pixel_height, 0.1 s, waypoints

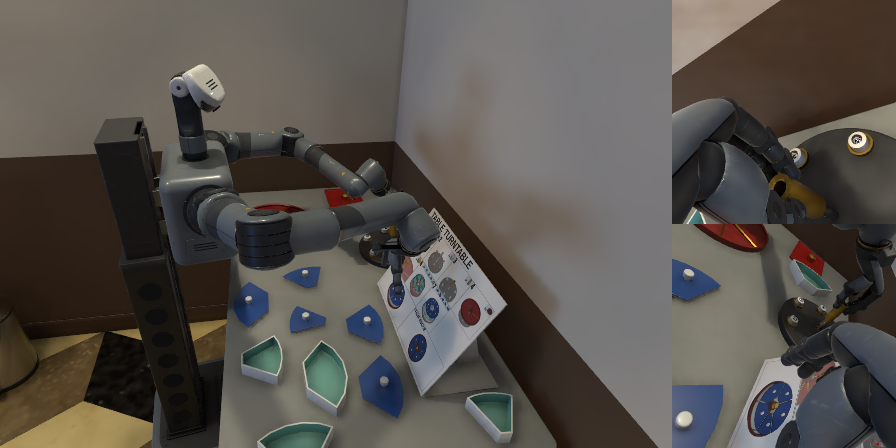R 158 661 873, 0 100 -1, -9 1 100, 96, tips 17 -13 122, 29 106 123, 6 107 125, -18 107 121. L 212 720 1252, -1 100 0, -82 0 -57, 15, tips 16 -29 123, 25 -60 125, 6 -61 125, -14 -42 57. Base. Camera 841, 1 51 86, 100 -2 0

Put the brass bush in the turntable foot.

R392274179i500500500 L392229085500500500486t503481494i499512496m500509496r500500500 B500500500
